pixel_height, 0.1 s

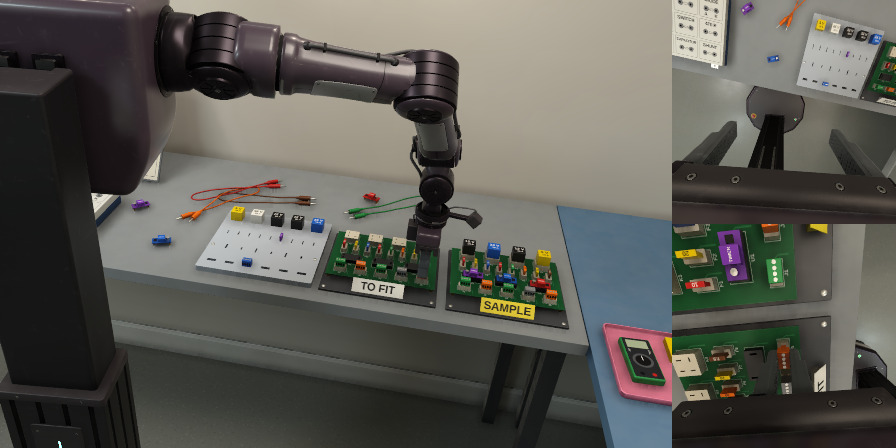R 235 788 1115, 0 100 0, -19 0 -98, 13. L -309 409 1141, 0 100 0, 100 0 -5, 110. Base. Camera 824, 3 52 85, 100 -6 0

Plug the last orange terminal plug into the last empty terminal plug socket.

R421273025500500500487 L154079415 B500500500
